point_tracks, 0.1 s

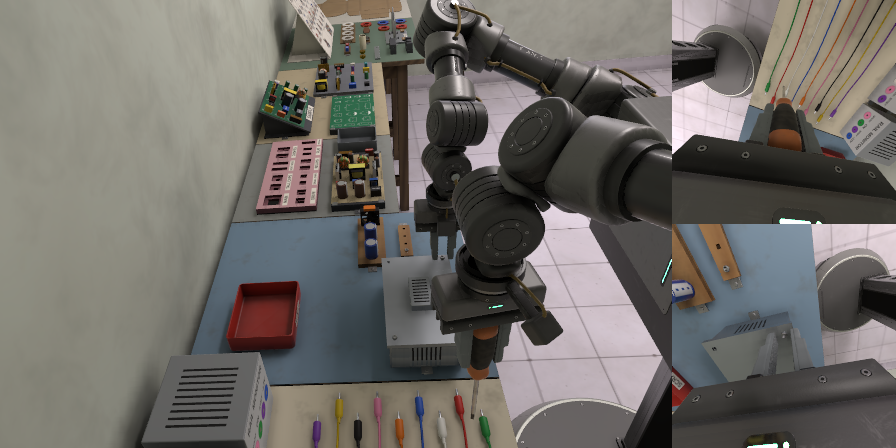R 216 57 1026, 10 79 61, 99 -5 -9, 20. L 173 155 609, 10 79 61, -99 16 -5, 29. Camera 782, -10 -79 -61
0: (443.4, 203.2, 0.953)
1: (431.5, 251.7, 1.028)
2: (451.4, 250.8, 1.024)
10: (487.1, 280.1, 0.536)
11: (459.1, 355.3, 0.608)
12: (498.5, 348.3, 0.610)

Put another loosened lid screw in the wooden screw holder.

0: (443.3, 205.1, 0.957)
1: (431.5, 253.4, 1.031)
2: (451.4, 252.5, 1.027)
10: (487.3, 279.6, 0.536)
11: (470.9, 352.9, 0.608)
12: (487.2, 350.0, 0.609)
